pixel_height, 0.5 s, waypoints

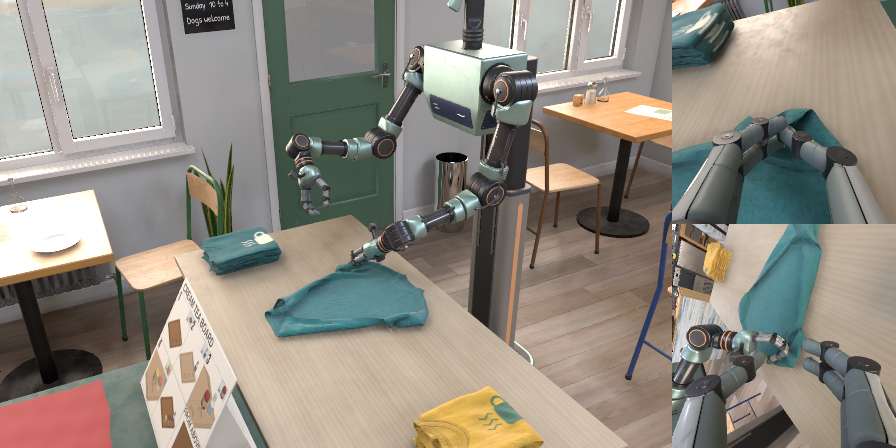R -84 839 1876, 30 69 -66, -69 64 35, 40, tips 0 -29 146, 12 28 147, -12 28 147. L 38 1003 1805, -52 66 54, 83 26 49, 0, tips 0 4 142, 12 -5 144, -12 -6 145. Base. Camera 1035, -2 43 90, 100 4 0

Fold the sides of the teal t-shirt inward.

R319206197500500500501t500500500i500500500m500500500 L360255056500501499500t500484490i500512494m500514493 B500500500
